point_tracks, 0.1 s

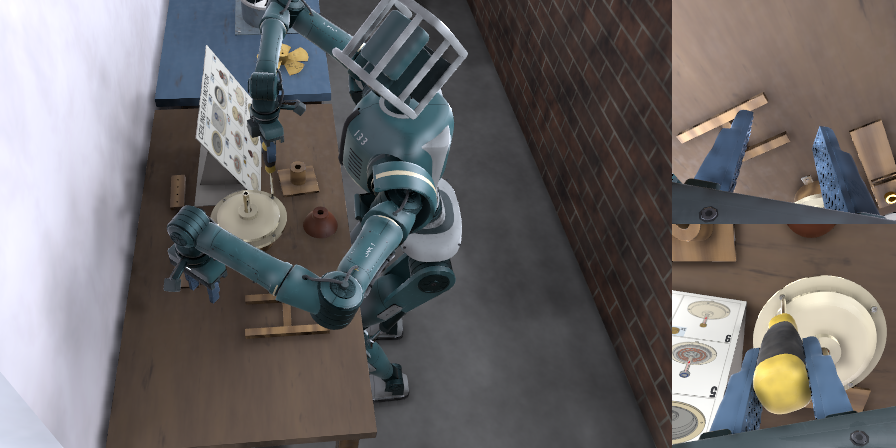R -173 -182 1595, -3 65 76, 44 69 -57, 29. L -276 138 1300, -3 64 77, -82 -45 34, 46. Base. Camera 1371, 3 -64 -76
0: (265.0, 115.3, 1.504)
1: (264.1, 145.9, 1.609)
2: (271.3, 157.8, 1.582)
10: (194.7, 254.5, 1.207)
11: (191.3, 281.3, 1.311)
12: (214.8, 296.7, 1.288)
base: (0.000, 0.000, 0.000)

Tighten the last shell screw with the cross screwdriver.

0: (265.0, 115.2, 1.503)
1: (264.8, 150.1, 1.598)
2: (270.9, 153.4, 1.591)
10: (194.9, 254.6, 1.207)
11: (191.4, 281.4, 1.311)
12: (215.0, 296.8, 1.288)
